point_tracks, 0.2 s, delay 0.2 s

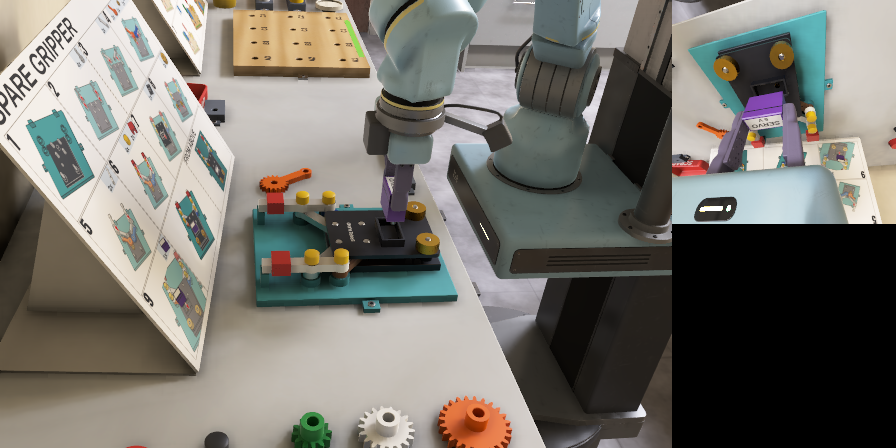R 68 -30 755, -7 83 56, 12 56 -82, 39. Camera 1337, 7 -83 -55
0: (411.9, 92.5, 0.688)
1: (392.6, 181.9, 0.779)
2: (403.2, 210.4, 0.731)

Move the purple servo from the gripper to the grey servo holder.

0: (366.3, 62.6, 0.735)
1: (353.6, 152.3, 0.822)
2: (359.9, 173.0, 0.782)
